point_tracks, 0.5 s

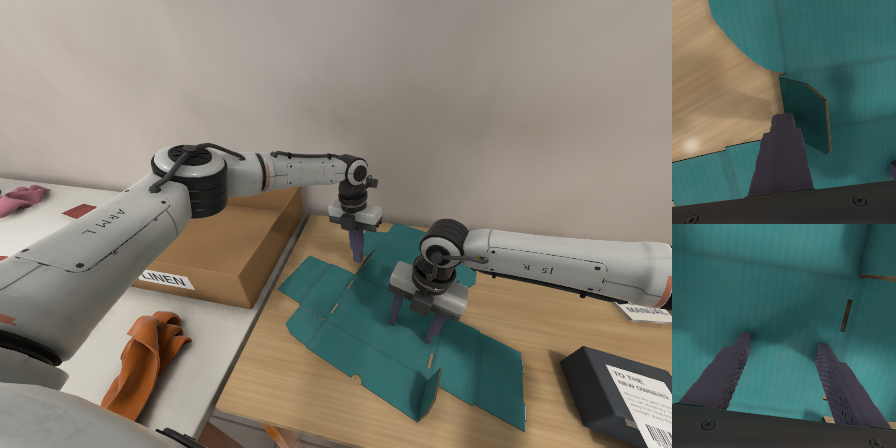R 169 234 507, 0 79 61, 86 31 -41, 68. L 64 94 640, 12 83 55, 85 20 -49, 0. Base. Camera 511, 0 -79 -61
0: (422.4, 294.9, 0.434)
1: (391.0, 317.0, 0.525)
2: (429.8, 336.6, 0.489)
10: (354.2, 220.8, 0.574)
11: (360.5, 256.8, 0.635)
12: (354.2, 254.9, 0.644)
base: (0.000, 0.000, 0.000)

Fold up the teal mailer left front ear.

0: (422.0, 297.5, 0.439)
1: (390.7, 319.1, 0.530)
2: (429.7, 338.9, 0.493)
10: (314.5, 228.2, 0.549)
11: (322.8, 264.2, 0.614)
12: (316.7, 261.7, 0.623)
